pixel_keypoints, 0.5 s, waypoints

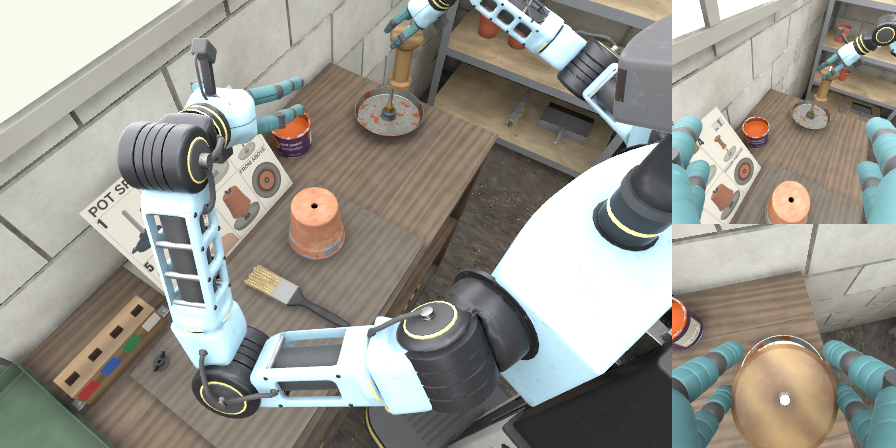R 161 -465 1039, -40 7 91, 72 -59 36, 56, tips 19 -36 131, 19 35 131, -19 46 131, -19 -45 131. L -119 -179 605, 20 -52 83, 98 10 -17, 112, tips 19 66 131, 19 -66 131, -19 -66 131, -19 66 131. Base. Camera 935, -1 -53 -85

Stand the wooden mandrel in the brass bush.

R586168519547219516569197518t500501500i500500501m500451487r500549487 L377349500 B500500500
